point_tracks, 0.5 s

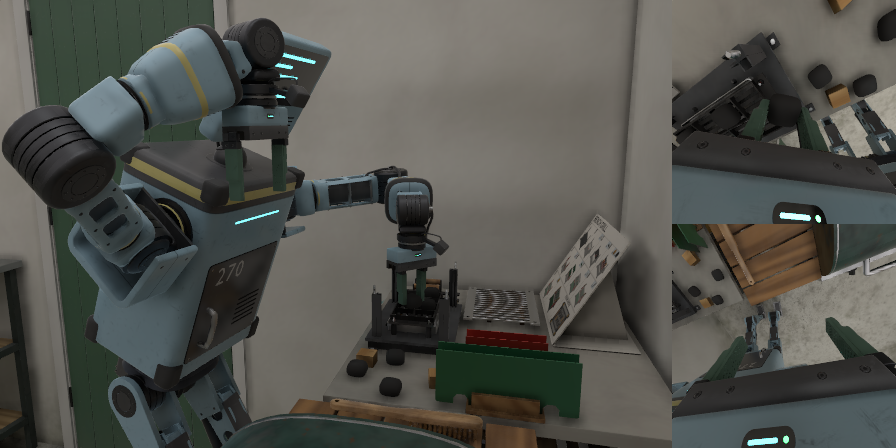R -117 -55 827, 2 98 18, -41 17 -90, 110. L 177 172 1272, 2 99 17, -88 10 -47, 41. Base. Camera 532, -2 -98 -18
0: (254.9, 106.5, 0.805)
1: (280.0, 182.5, 0.885)
2: (233.9, 191.9, 0.768)
10: (410.9, 246.3, 1.252)
11: (399.9, 298.4, 1.258)
12: (420.7, 294.3, 1.286)
base: (0.000, 0.000, 0.000)

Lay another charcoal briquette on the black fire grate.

10: (420.7, 233.6, 1.320)
11: (408.7, 281.7, 1.338)
12: (431.5, 280.6, 1.344)
